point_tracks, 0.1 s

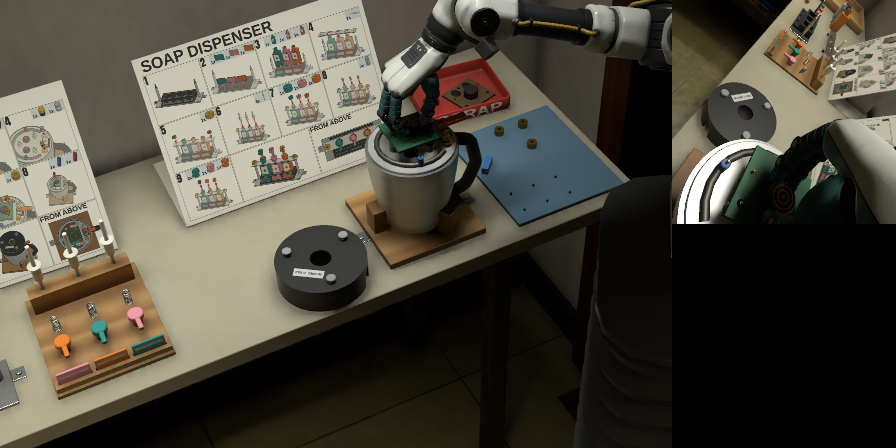R 122 -160 1778, 8 71 70, -92 32 -22, 20, tips 15 29 124, 24 64 125, 7 65 125, -10 43 56, -22 42 51. Base. Camera 2150, -7 -71 -70
0: (409.0, 61.1, 1.694)
1: (423.0, 118.7, 1.783)
2: (400.1, 126.3, 1.774)
3: (0.015, 0.029, 0.124)
4: (0.024, 0.064, 0.125)
5: (0.007, 0.065, 0.125)
6: (-0.010, 0.043, 0.056)
7: (-0.022, 0.042, 0.051)
base: (0.000, 0.000, 0.000)

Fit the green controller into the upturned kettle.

0: (409.1, 62.4, 1.696)
1: (418.7, 121.4, 1.782)
2: (404.5, 126.1, 1.777)
3: (0.017, 0.049, 0.118)
4: (0.022, 0.054, 0.122)
5: (0.006, 0.055, 0.121)
6: (-0.011, 0.043, 0.056)
7: (-0.021, 0.041, 0.051)
